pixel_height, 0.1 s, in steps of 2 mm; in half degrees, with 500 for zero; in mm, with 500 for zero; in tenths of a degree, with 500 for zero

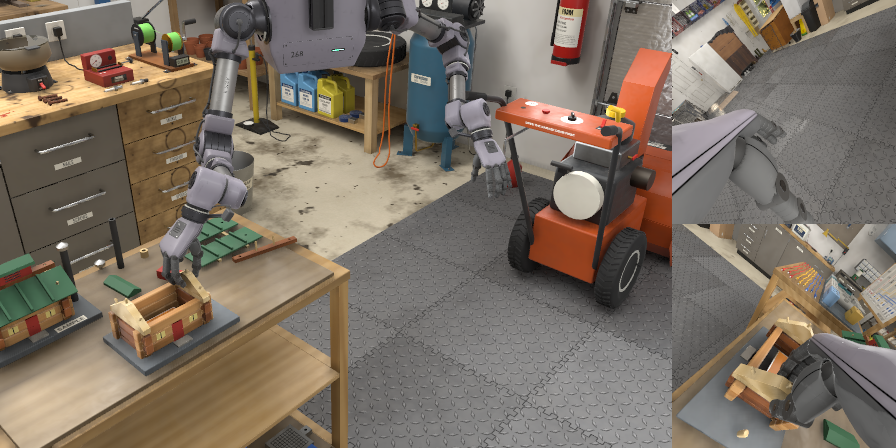R -354 883 1316, 4 100 3, -67 5 -74, 26, tips 15 27 125, 22 67 126, 5 68 125, -11 41 62, -27 38 55. L 441 906 1836, 0 100 0, -35 0 94, 96, tips 15 12 123, 26 -105 124, 5 -106 125, -16 -106 122, -40 -102 103. Base. Camera 1755, 0 49 87, 100 1 0

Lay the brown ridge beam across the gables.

R186270445500500500499t500500500i500499500m500498500r500499503l500499504
